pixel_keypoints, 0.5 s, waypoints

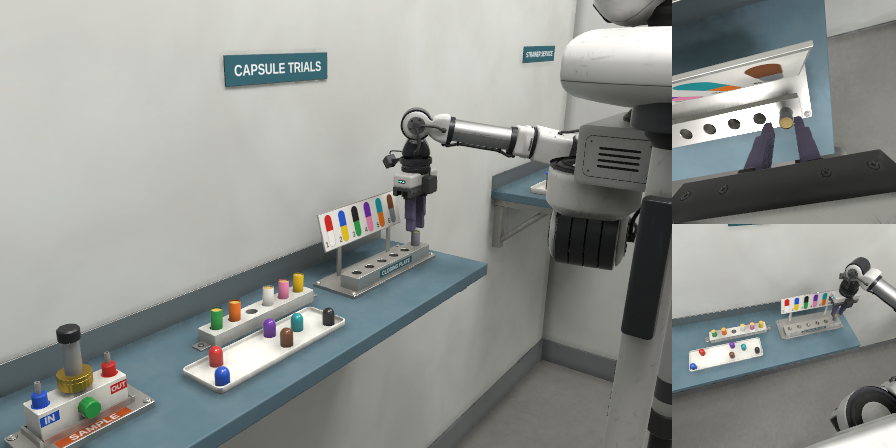R 177 0 1372, 2 96 27, 63 -23 75, 27. Base. Camera 484, 0 -96 -29

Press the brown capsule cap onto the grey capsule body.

R564412439557499438571491444 B500500500
